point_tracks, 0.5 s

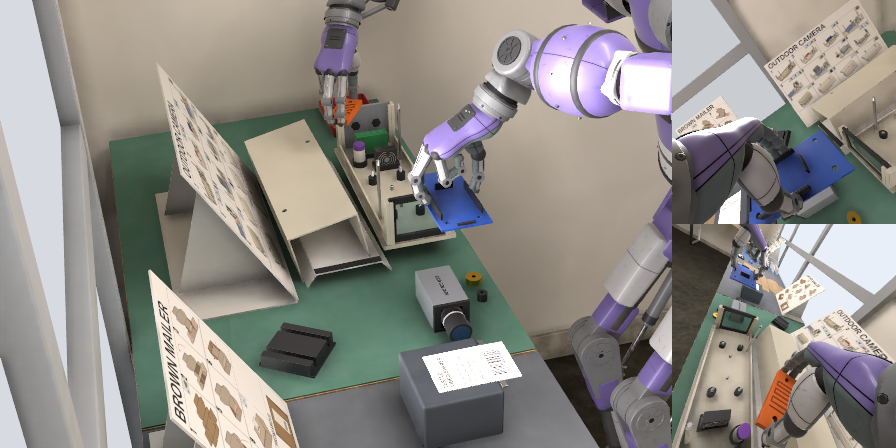R 16 -208 1882, 7 85 52, -33 51 -79, 79, tips 15 0 125, 24 95 126, 6 95 125, -10 43 56. L 168 -51 1563, 6 84 53, 97 -17 16, 59, tips 15 -10 124, 24 -85 126, 7 -85 125, -11 -43 56. Base. Camera 959, -6 -85 -53
0: (339.1, 41.5, 1.820)
1: (352.7, 93.6, 1.922)
2: (334.7, 117.5, 1.843)
3: (0.015, 0.000, 0.125)
4: (0.024, 0.095, 0.126)
5: (0.006, 0.095, 0.125)
6: (-0.010, 0.043, 0.056)
10: (448.8, 114.7, 1.500)
11: (474.9, 183.7, 1.570)
12: (423.2, 192.6, 1.557)
13: (0.015, -0.010, 0.124)
14: (0.024, -0.085, 0.126)
15: (0.007, -0.085, 0.125)
16: (-0.011, -0.043, 0.056)
base: (0.000, 0.000, 0.000)

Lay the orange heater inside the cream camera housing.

0: (385.4, 74.0, 1.752)
1: (386.5, 128.4, 1.850)
2: (393.6, 150.3, 1.777)
3: (0.015, 0.013, 0.125)
4: (0.024, 0.089, 0.127)
5: (0.005, 0.088, 0.125)
10: (448.9, 114.5, 1.499)
11: (470.2, 184.3, 1.568)
12: (428.1, 191.6, 1.558)
13: (0.015, -0.022, 0.123)
14: (0.023, -0.080, 0.125)
15: (0.006, -0.078, 0.124)
